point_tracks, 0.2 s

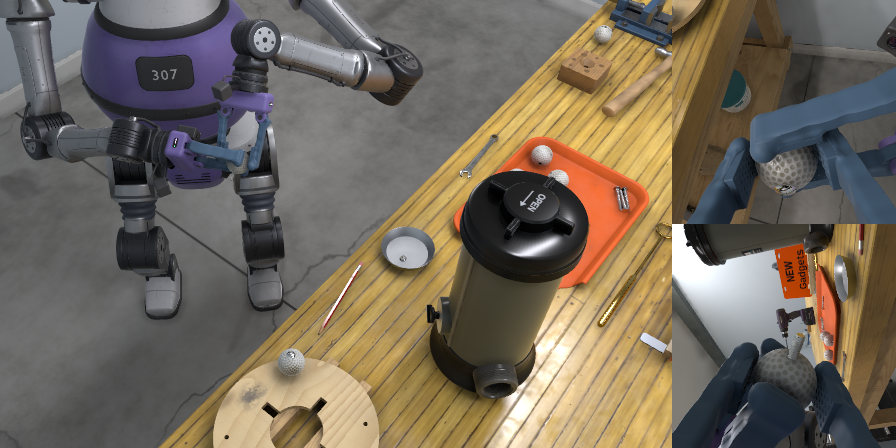R -176 -110 1282, 97 19 -12, 7 26 96, 38. L -175 -116 1275, -17 97 17, -97 -19 14, 40. Camera 1059, 2 -65 -76
0: (173.3, 149.2, 1.297)
1: (233.3, 155.7, 1.254)
2: (239.9, 166.9, 1.310)
10: (246.9, 90.0, 1.255)
11: (220.8, 154.5, 1.279)
12: (253.1, 160.7, 1.271)

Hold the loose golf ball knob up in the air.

0: (173.0, 149.1, 1.296)
1: (235.2, 159.4, 1.271)
2: (237.6, 163.2, 1.290)
10: (247.4, 90.1, 1.256)
11: (217.6, 153.9, 1.281)
12: (257.2, 161.4, 1.271)
